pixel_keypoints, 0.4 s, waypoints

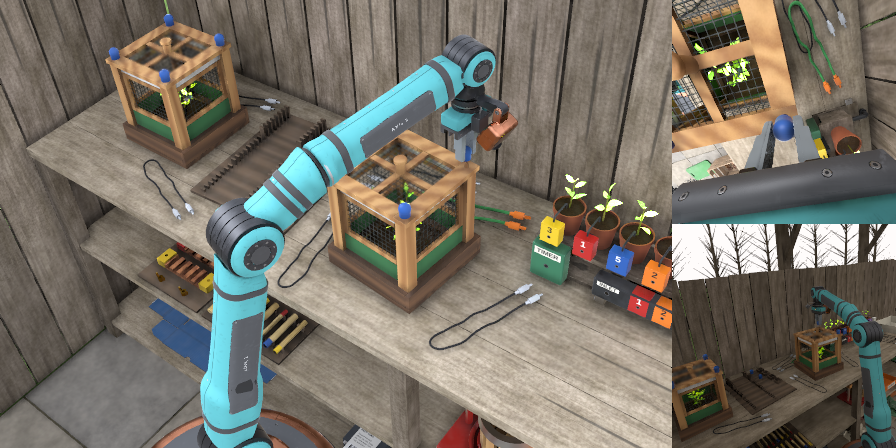R 275 -154 1791, 8 72 69, 71 -53 47, 24. Base. Camera 2298, -9 -72 -69

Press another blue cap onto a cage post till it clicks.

R630322501624397503633387499 B500500500
